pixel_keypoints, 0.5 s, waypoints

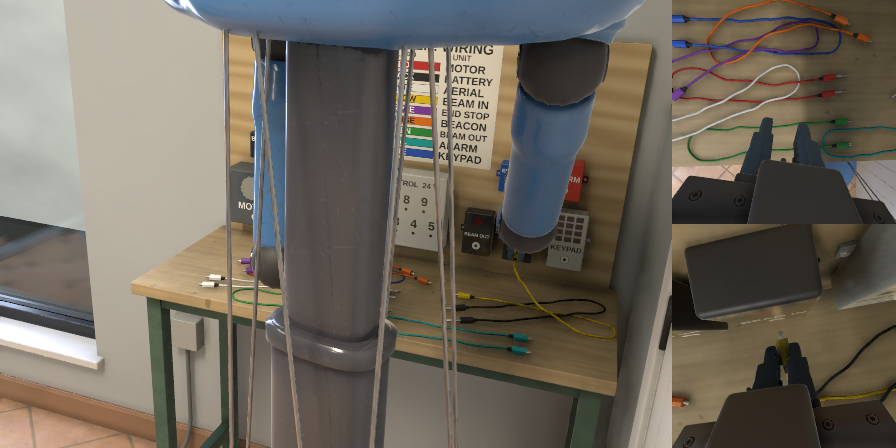R 425 68 1640, 11 74 66, 93 15 -32, 13. L -23 -3 1527, 17 76 63, 86 20 -48, 26. Base. Camera 699, 3 -94 -34

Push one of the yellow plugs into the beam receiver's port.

R680484507673539506682540509 L478431500
